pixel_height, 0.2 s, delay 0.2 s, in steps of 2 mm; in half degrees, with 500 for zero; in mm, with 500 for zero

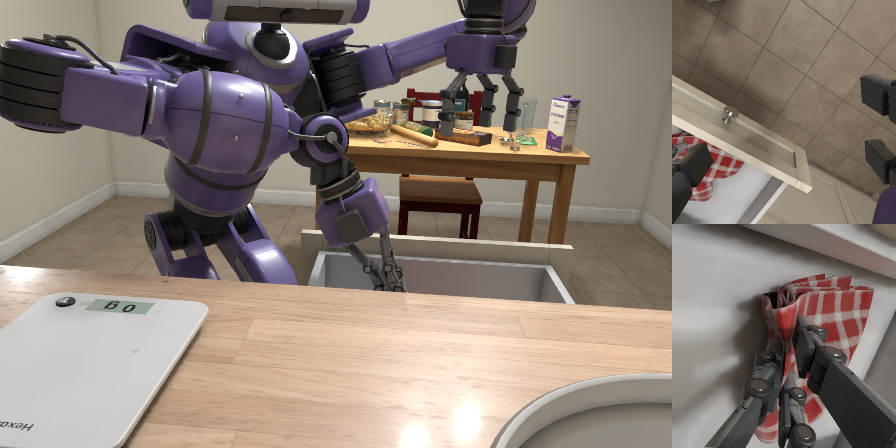R 93 371 774, 46 88 -5, 88 -47 -8, 4. L 245 175 1019, 0 100 0, 78 0 63, 128. Camera 1191, 1 33 95, 100 -3 0

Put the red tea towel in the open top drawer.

R380297405500500496496 L471132508500500500500
